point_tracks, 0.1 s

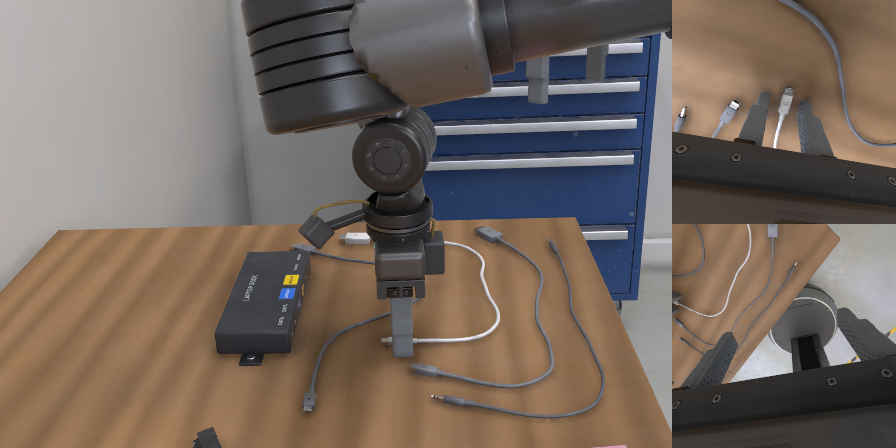R 265 -164 970, 6 92 39, 71 -32 63, 110. L 70 117 898, 6 92 40, 4 -40 92, 31. Camera 479, -6 -92 -39
0: (571.8, -29.2, 0.923)
1: (534.7, 92.1, 0.929)
2: (596.5, 67.8, 1.011)
10: (397.3, 230.4, 0.850)
11: (400.4, 321.8, 0.921)
12: (401.8, 346.8, 0.875)

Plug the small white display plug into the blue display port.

0: (571.8, -29.1, 0.923)
1: (534.7, 92.2, 0.929)
2: (596.4, 67.9, 1.011)
10: (397.2, 230.6, 0.850)
11: (400.7, 329.3, 0.907)
12: (401.2, 339.1, 0.889)
